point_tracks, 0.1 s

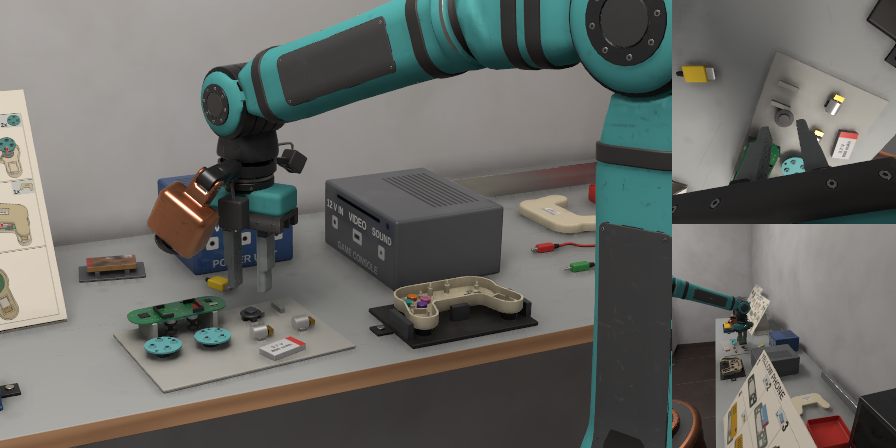R -106 67 1319, 0 95 32, 91 14 -40, 30. Camera 542, 1 -95 -32
0: (246.7, 183.9, 1.281)
1: (231.1, 274.8, 1.329)
2: (266.9, 281.2, 1.309)

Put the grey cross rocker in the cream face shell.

0: (246.9, 188.8, 1.283)
1: (234.2, 279.8, 1.330)
2: (264.2, 285.3, 1.313)
